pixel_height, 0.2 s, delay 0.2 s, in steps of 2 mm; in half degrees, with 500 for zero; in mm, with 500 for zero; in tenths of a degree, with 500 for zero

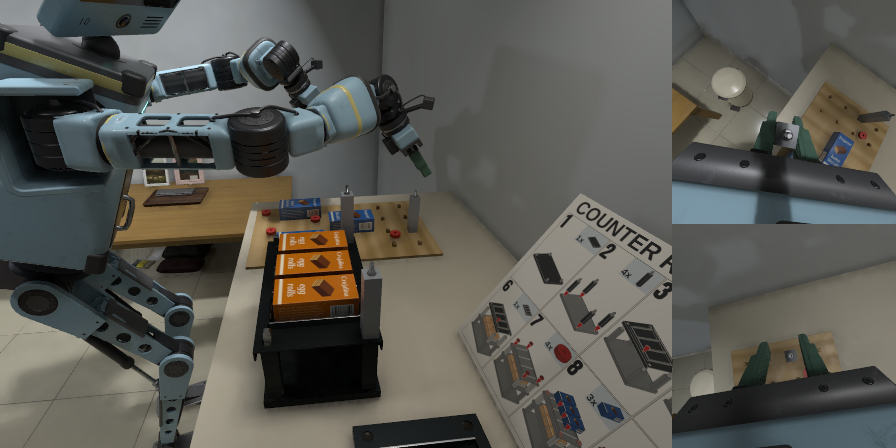R 204 303 827, 56 83 6, 10 1 -99, 40. L -37 242 1044, 49 82 29, 49 1 -87, 22. Base. Camera 1307, -1 48 88, 100 2 0

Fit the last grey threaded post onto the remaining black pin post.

R420176490500500500500 L320133525499498500479 B500500500
